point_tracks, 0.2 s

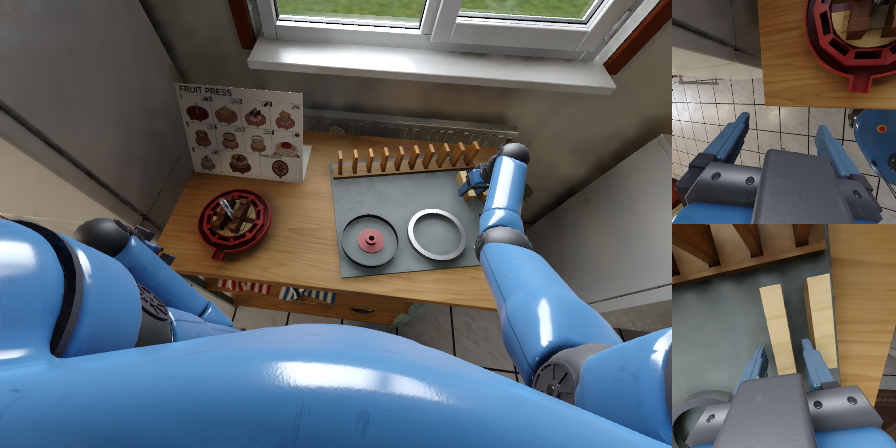R 469 -115 912, -2 28 96, 100 -8 4, 50. L -476 71 663, -30 20 93, 87 46 18, 94. Base. Camera 785, 0 -48 -88
0: (488.6, 174.3, 0.797)
1: (458.8, 190.9, 0.910)
2: (478.3, 189.4, 0.913)
10: (127.6, 245.2, 0.551)
11: (170.4, 260.6, 0.674)
12: (125.8, 240.7, 0.653)
base: (0.000, 0.000, 0.000)

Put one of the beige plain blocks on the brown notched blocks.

0: (488.6, 174.4, 0.797)
1: (464.4, 190.4, 0.912)
2: (472.7, 189.8, 0.913)
